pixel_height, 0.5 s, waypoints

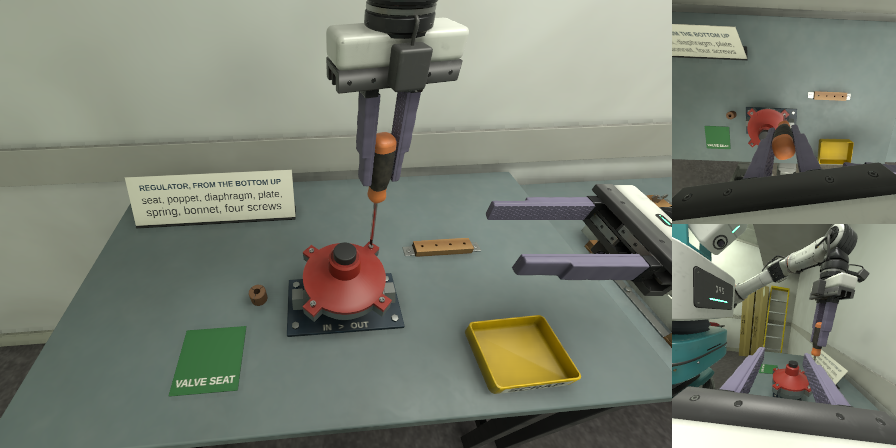R 201 250 224, -100 0 0, 0 0 100, 71. L 58 236 326, 0 100 0, 96 0 26, 29. Base. Head 0 46. Camera 489, 0 72 70, 100 0 0

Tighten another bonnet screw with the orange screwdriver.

R512234240500500500500 L379174249500390500471 E499500
